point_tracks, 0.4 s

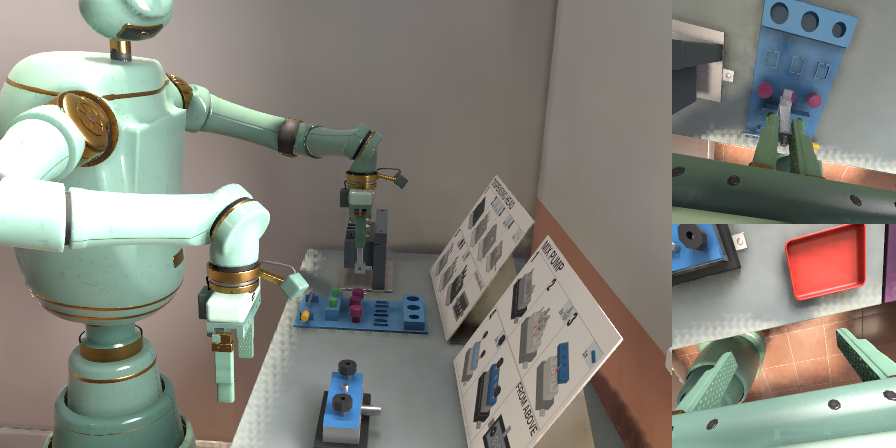R -134 195 917, -2 96 28, -8 28 -96, 110. L 53 36 1485, -1 96 28, -9 28 -96, 13. Base. Camera 1404, 2 -96 -28
0: (233.5, 285.1, 0.883)
1: (245.6, 346.6, 0.979)
2: (223.9, 393.7, 0.855)
10: (360.6, 185.8, 1.452)
11: (359.0, 242.0, 1.470)
12: (359.8, 237.4, 1.501)
base: (0.000, 0.000, 0.000)

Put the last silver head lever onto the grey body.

0: (233.4, 285.0, 0.883)
1: (245.5, 346.6, 0.979)
2: (223.8, 393.6, 0.855)
10: (335.7, 168.6, 1.524)
11: (334.2, 221.5, 1.549)
12: (335.0, 219.0, 1.568)
